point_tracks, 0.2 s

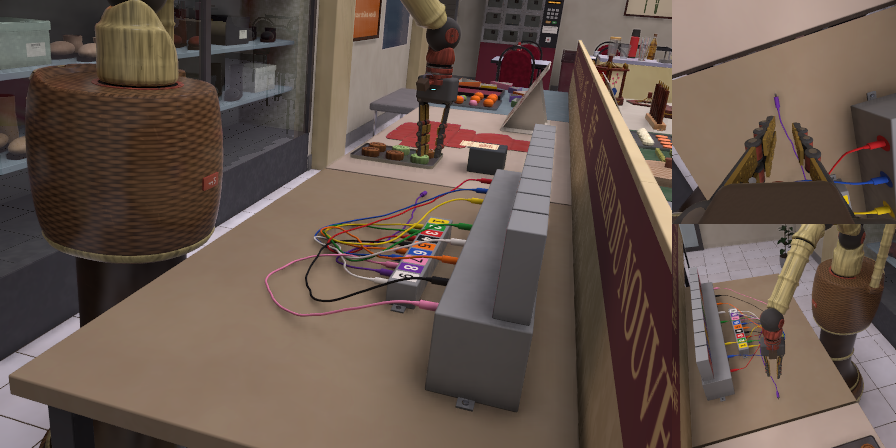R 239 -191 1621, -6 94 33, 84 23 -50, 26. Base. Camera 486, 7 -94 -34
0: (435.0, 99.9, 1.581)
1: (421.3, 146.0, 1.632)
2: (438.0, 149.2, 1.609)
base: (0.000, 0.000, 0.000)

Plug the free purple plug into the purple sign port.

0: (430.6, 112.1, 1.607)
1: (416.9, 157.2, 1.657)
2: (434.0, 160.2, 1.638)
